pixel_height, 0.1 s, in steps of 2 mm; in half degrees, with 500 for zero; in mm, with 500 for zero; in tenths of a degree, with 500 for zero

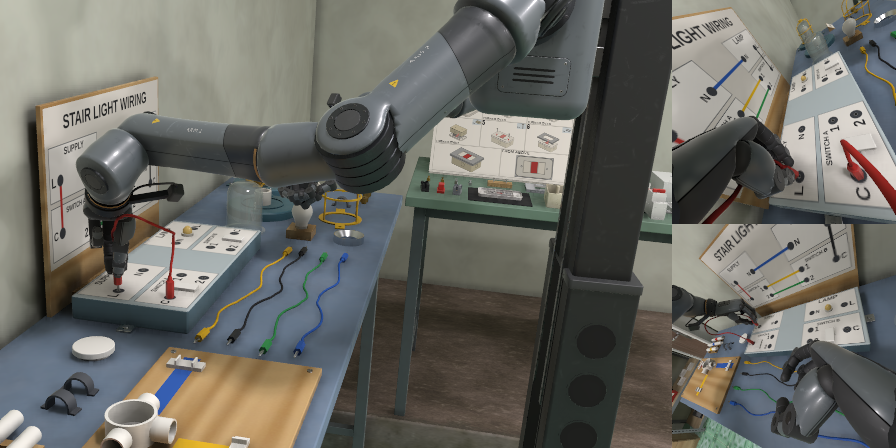R -21 363 1320, 19 39 -90, -89 46 2, 11, tips 17 27 108, 26 65 109, 6 44 75, -13 40 66. L -314 433 1104, -3 100 4, 34 5 -94, 0, tips 17 -38 123, 24 -56 125, 6 -53 124, -14 -43 56. Base. Camera 1366, 2 30 95, 100 -6 0

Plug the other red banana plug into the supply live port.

R310196502500500500499t500500500i500500500m500500500r500500499 L117268464500500500499t504472487i499516494m500513493r500500500 B500500500
